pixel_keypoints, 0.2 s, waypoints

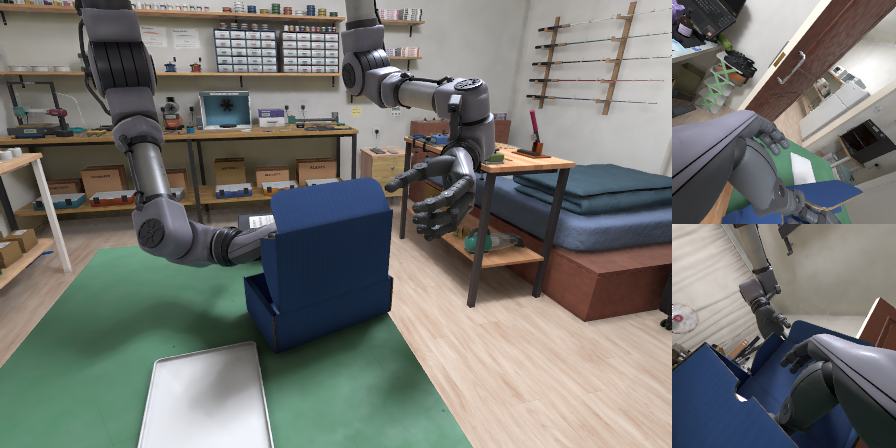R -25 71 576, 79 61 -8, 54 -75 -38, 70, tips 16 10 123, 25 95 126, 5 95 125, -15 96 122, -38 94 107. L 101 -36 521, -91 37 -21, -39 -53 76, 58, tips 15 -10 124, 24 -84 126, 5 -83 125, -14 -84 121, -36 -83 110. Base. Camera 358, 0 -93 -36

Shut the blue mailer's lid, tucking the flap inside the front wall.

R424500506464606513502530497t502477497i500500500m500501500r500500500l500500500 L631407461543431464574474454t500501500i500500500m500500500r500499500l500498500 B500500499
